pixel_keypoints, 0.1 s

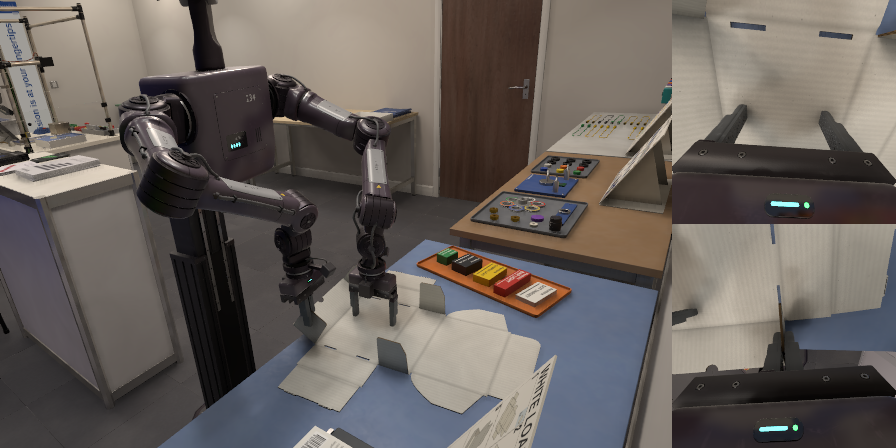R -63 225 1064, 16 93 32, -52 35 -78, 3. L 97 234 1154, 7 92 38, 86 14 -50, 95. Base. Camera 675, -7 -92 -38

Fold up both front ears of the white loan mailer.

R481580477483640494476650488 L535578505558648502516630507 B500500500
